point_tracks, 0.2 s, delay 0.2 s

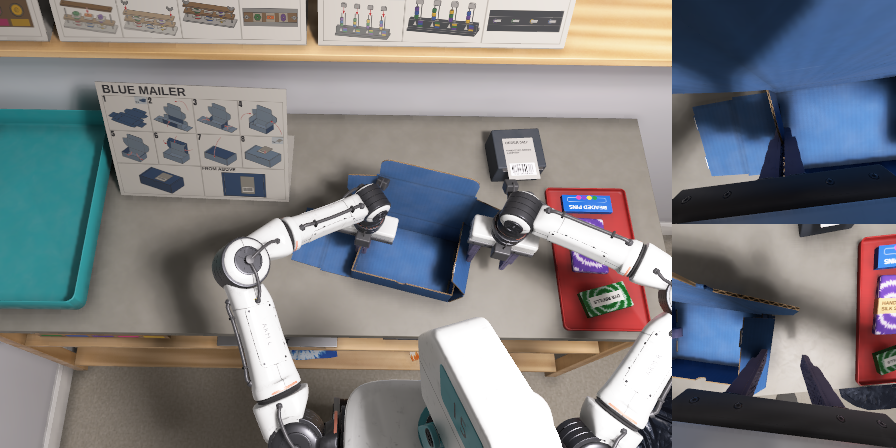R 332 78 1288, 0 38 92, 97 23 -9, 62. L 62 54 1400, -3 37 93, 97 24 -6, 3. Base. Camera 2127, 1 -39 -92
0: (499.7, 238.8, 1.177)
1: (467.1, 253.9, 1.292)
2: (503.7, 262.7, 1.284)
10: (364.8, 227.3, 1.288)
11: (365.4, 246.9, 1.399)
12: (356.0, 244.5, 1.400)
base: (0.000, 0.000, 0.000)

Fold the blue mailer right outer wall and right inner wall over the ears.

0: (479.1, 242.1, 1.179)
1: (446.3, 256.8, 1.294)
2: (487.1, 266.6, 1.285)
10: (366.0, 230.0, 1.302)
11: (363.2, 248.9, 1.412)
12: (355.2, 246.7, 1.413)
